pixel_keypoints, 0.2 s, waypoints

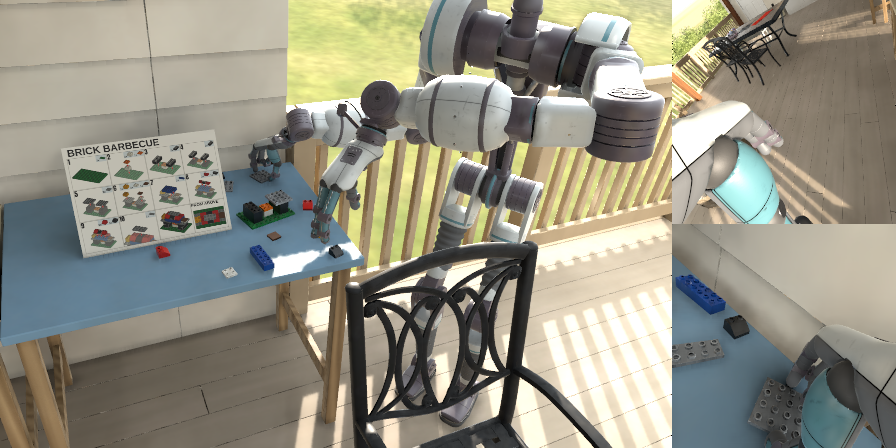R -254 -175 2050, -18 87 46, -72 -44 54, 38, tips 22 18 144, 22 99 146, 9 54 92. L 4 -15 1243, -7 83 56, 54 -44 72, 119, tips 21 13 152, 30 -130 154, 6 -130 154. Base. Camera 1803, 7 -83 -56

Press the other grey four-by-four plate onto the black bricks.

R431378502433432500420420503t500499500i500501500m500500500 L504413500517467500482509500 B500500500
